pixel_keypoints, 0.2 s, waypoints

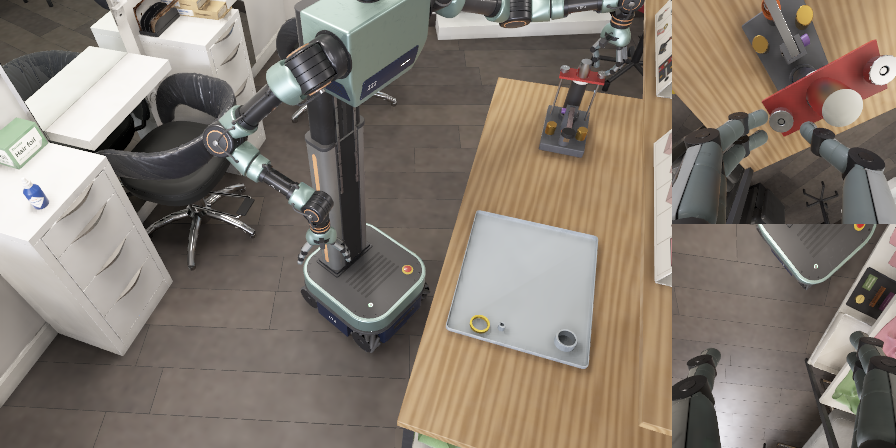R -36 104 1630, 6 64 76, 99 -12 2, 126, tips 0 -75 146, 12 74 147, -12 74 147. L 870 -511 1709, 7 64 77, -60 -59 54, 32, tips 0 25 146, 12 -24 147, -12 -24 147. Base. Camera 2129, -6 -64 -77

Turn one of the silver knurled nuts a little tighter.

R484512500t500500500i500500500m500500500 L776221507758266506769274509t500500500i500500500m500499499 B500500500
